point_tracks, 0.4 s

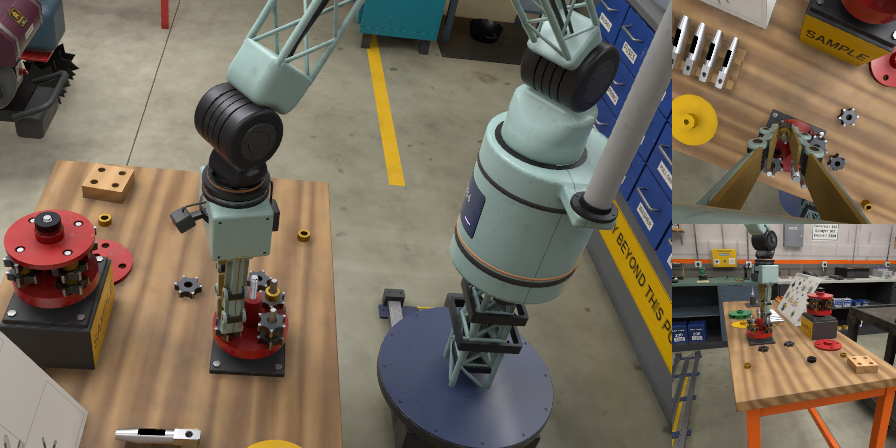R -165 137 1108, -13 77 63, -29 -63 72, 23. Camera 924, 13 -77 -63
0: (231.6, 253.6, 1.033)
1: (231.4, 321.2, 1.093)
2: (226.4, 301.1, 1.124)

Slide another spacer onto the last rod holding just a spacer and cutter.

0: (231.7, 254.2, 1.034)
1: (231.7, 325.3, 1.088)
2: (224.9, 298.2, 1.130)
